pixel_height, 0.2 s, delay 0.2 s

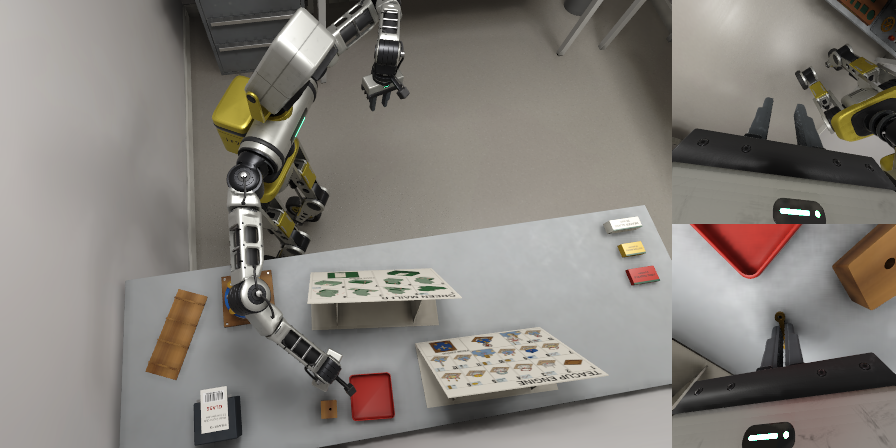R -6 1317 19, 0 100 0, -44 0 -90, 5. L 147 1002 790, 0 100 0, -92 0 -40, 31. Base. Camera 1329, 1 93 36, 100 -2 0

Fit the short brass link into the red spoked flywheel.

R327369051500499498495 L378103327
